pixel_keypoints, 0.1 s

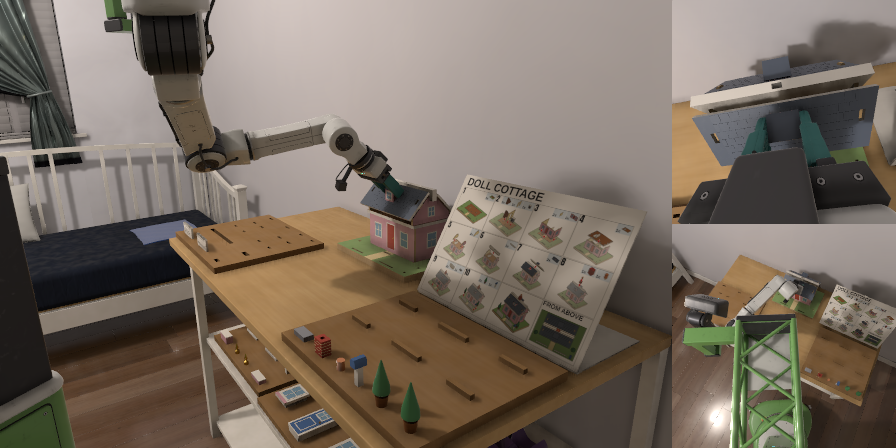R 153 -92 1379, 64 55 55, 51 23 -83, 39. Base. Camera 1314, -3 -96 -29

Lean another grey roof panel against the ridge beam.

R530409503551447500562453506 B500500500
